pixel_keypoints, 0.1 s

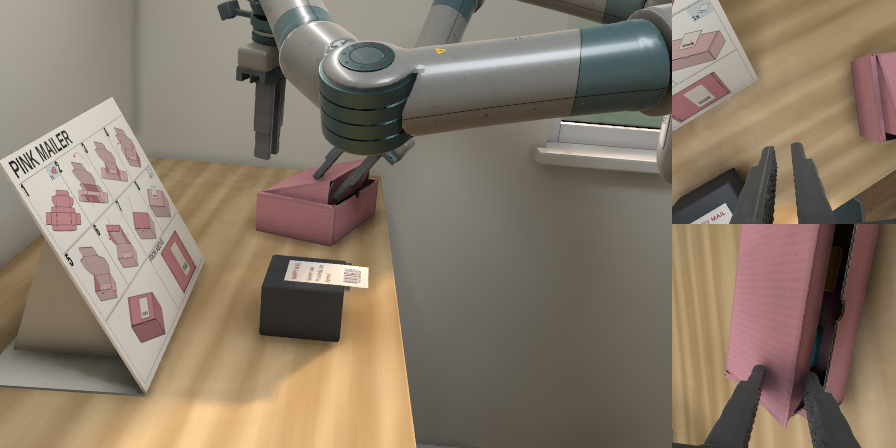R -11 -76 1396, -61 65 46, 70 71 -9, 40. L -106 -118 1170, -10 88 46, 40 -39 83, 16. Base. Camera 475, 8 -95 -31

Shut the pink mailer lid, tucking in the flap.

R524353502480422502511451496 L435272500 B500500500
